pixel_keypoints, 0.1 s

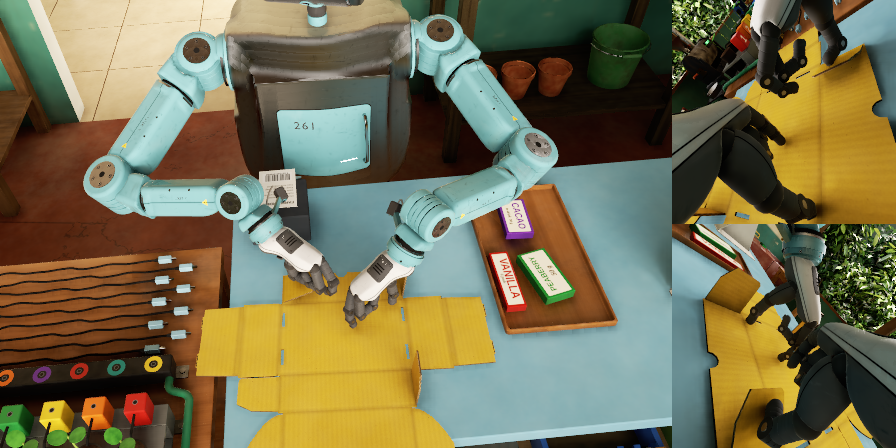R -36 122 1126, 24 78 57, 72 24 -64, 29, tips 16 17 107, 16 77 108, 6 44 74. L 62 158 1110, 3 70 72, 82 -43 38, 51, tips 12 1 124, 14 -86 125, 6 -43 73. Base. Camera 1796, -4 -68 -73

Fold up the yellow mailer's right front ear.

R436511481446581482465593482t499500500i499500499m500500501 L533578517545626514521648520t503493501i501498500m500500499 B500500500
